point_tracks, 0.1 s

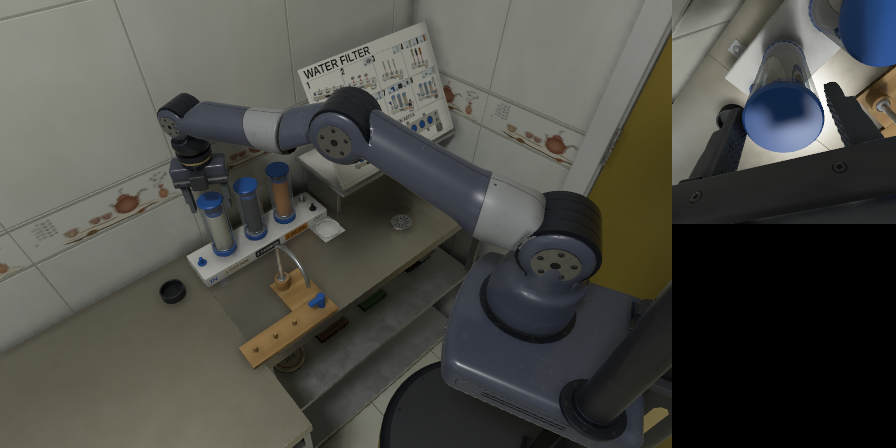R -281 -44 966, 3 70 71, 99 -13 9, 67. Base. Camera 1614, -3 -71 -71
0: (195.9, 160.2, 0.881)
1: (190.3, 205.8, 0.962)
2: (229.5, 200.8, 0.970)
base: (0.000, 0.000, 0.000)

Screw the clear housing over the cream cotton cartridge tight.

0: (196.0, 160.6, 0.881)
1: (190.3, 208.4, 0.958)
2: (229.3, 198.9, 0.976)
